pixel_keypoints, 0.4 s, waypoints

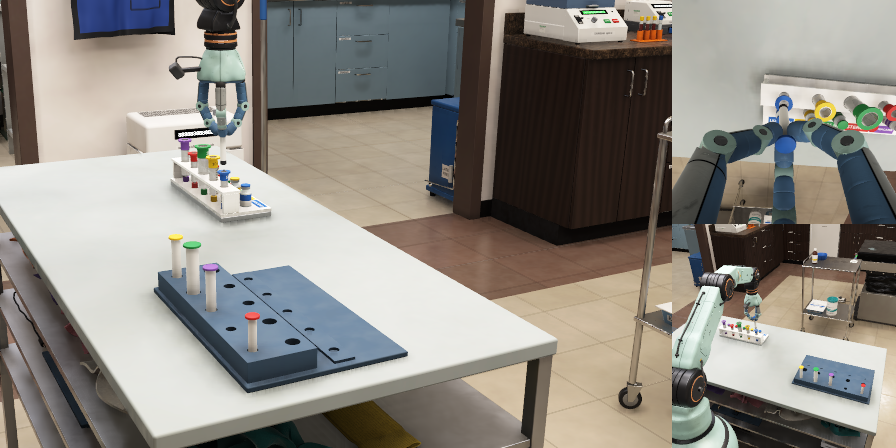R -211 -178 1729, -1 95 31, -7 -31 95, 6, tips 0 -10 146, 10 6 146, -10 6 146. Base. Camera 540, 2 -95 -31

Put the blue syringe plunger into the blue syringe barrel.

R386278502387374505388370502t500507497i490495495m510495495 B500500500
